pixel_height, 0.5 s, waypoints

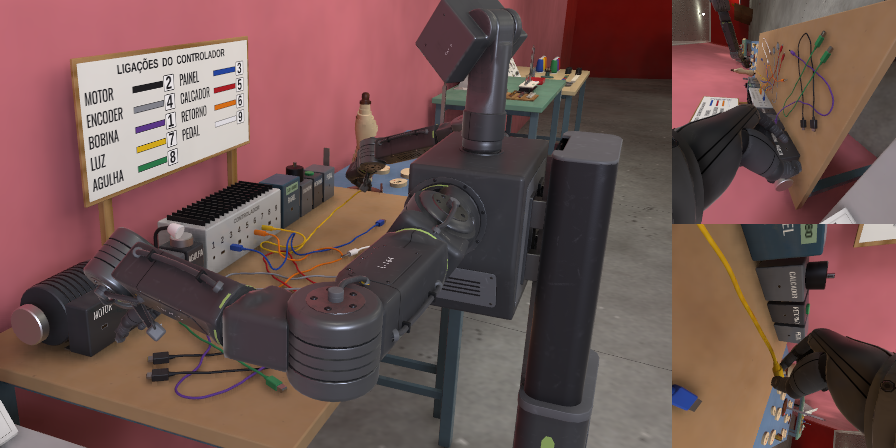R 95 558 1920, 42 71 57, -79 -1 61, 2, tips 12 30 104, 13 51 105, 5 38 54, -8 36 48, -18 35 44. L -278 480 908, -50 82 27, -47 0 -88, 18, tips 13 -18 105, 13 -60 105, 5 -37 62, -8 -34 55, -18 -32 50. Base. Camera 652, 1 33 94, 100 -2 0

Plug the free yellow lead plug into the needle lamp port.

R343199094499462500498t502518493i503481492m500500499r500500499l500500499 L132328171500500500500i500500500m500501500r500500500l501500500 B500500500
